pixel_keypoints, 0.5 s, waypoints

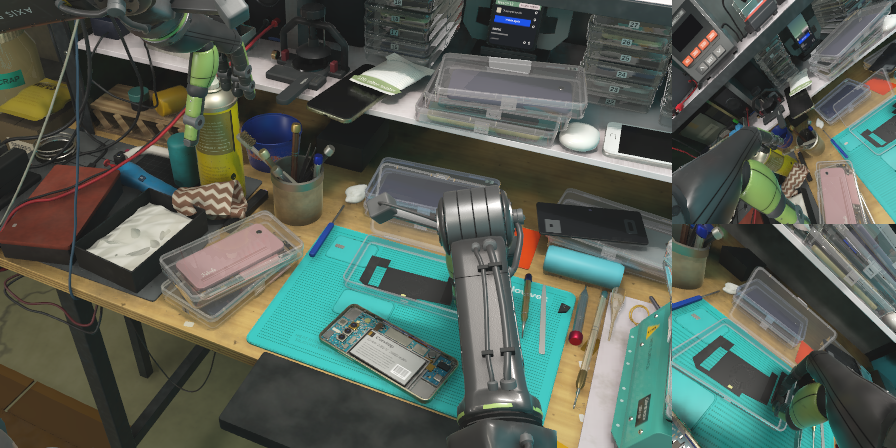R 160 83 882, 0 77 64, 38 -59 71, 1, tips 15 34 124, 16 57 125, 6 44 74, -10 40 65, -21 39 59. L -134 -130 813, 0 78 63, -41 57 -71, 96, tips 15 12 123, 21 -106 124, 4 -106 125, -13 -107 122, -28 -104 102. Camera 642, 0 -78 -63

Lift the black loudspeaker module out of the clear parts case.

R638489501623606503628592499t501512496i502489497m500500493r500500494l501501496 L372181500356367500409298500
